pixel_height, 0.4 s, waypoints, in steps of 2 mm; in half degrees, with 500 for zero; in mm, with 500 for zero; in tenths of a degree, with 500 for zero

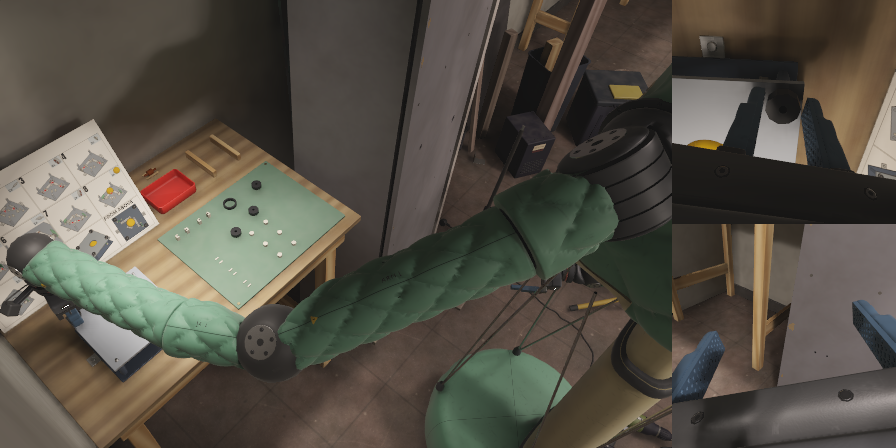R 548 1290 892, -97 14 17, 11 -34 93, 110. L -530 1045 585, 0 100 0, -62 0 78, 33. Base. Camera 1983, 2 78 63, 100 -3 0

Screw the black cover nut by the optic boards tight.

R515266346 L072313469499454500500 B500500500
